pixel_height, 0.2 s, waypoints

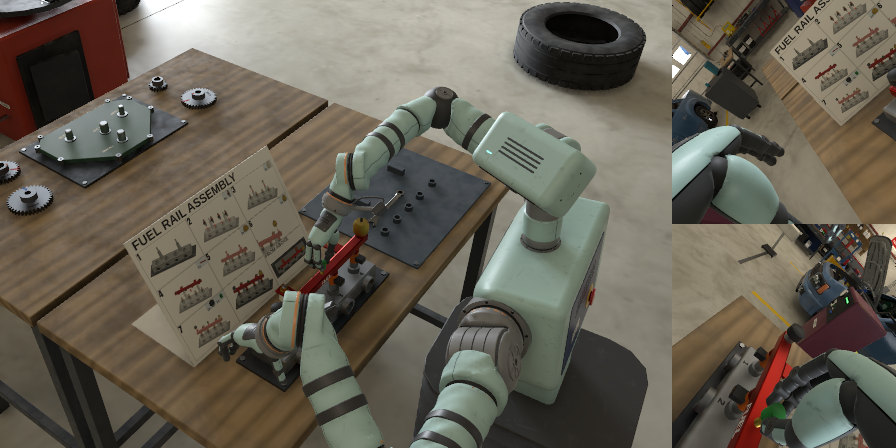R 1 1002 1028, 1 100 -1, -70 0 -72, 8, tips 13 29 104, 20 49 105, 5 49 105. L -103 897 684, 0 100 0, 87 0 -49, 81, tips 13 10 103, 18 -89 104, 3 -89 105. Base. Camera 1170, 2 66 75, 100 -3 0

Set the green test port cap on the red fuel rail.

R322263160495501503492t501509497i499495498m500497499 L255363273500500500500 B500500500
